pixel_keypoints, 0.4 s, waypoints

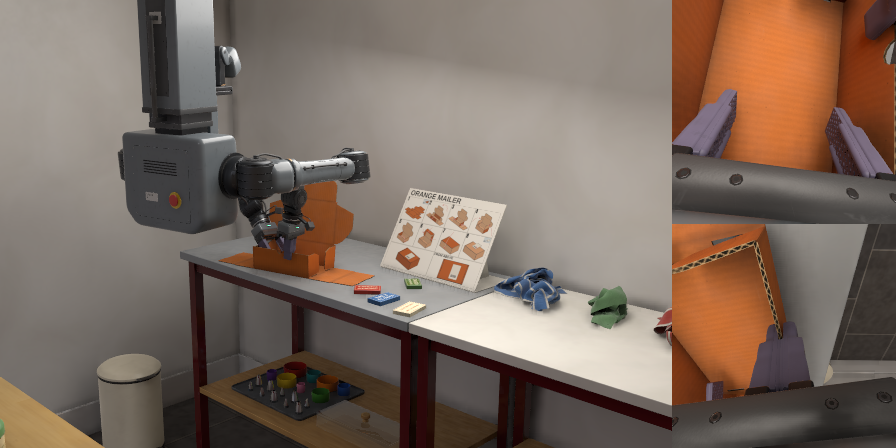R -160 107 2799, -10 95 31, -56 20 -81, 2. L -202 109 2920, 50 83 -26, -56 7 -83, 86. Base. Camera 790, 0 -98 -22

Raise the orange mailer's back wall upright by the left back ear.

R455500500452549499450550502 L423512498430559500450548502 B500500500
